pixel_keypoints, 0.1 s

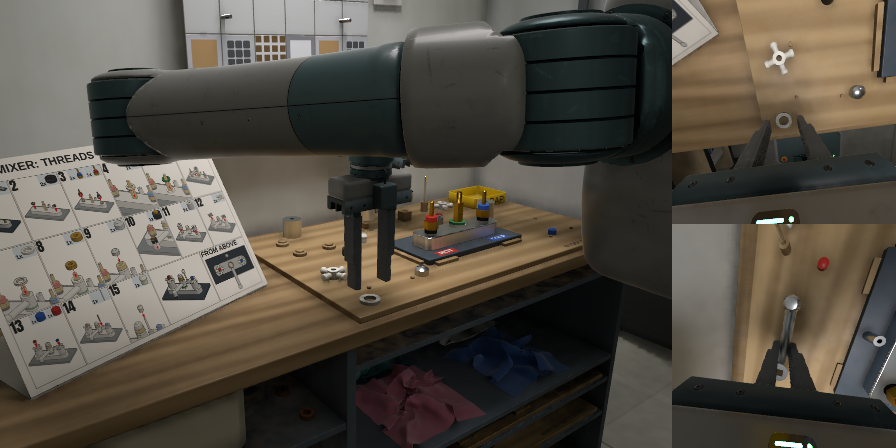R 104 -42 1283, -11 89 45, 59 42 -69, 17. L 53 84 899, 1 96 29, 82 -17 55, 48. Base. Camera 398, 0 -96 -29

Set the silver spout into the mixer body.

R566372463558445464562451471 L533469499 B500500500
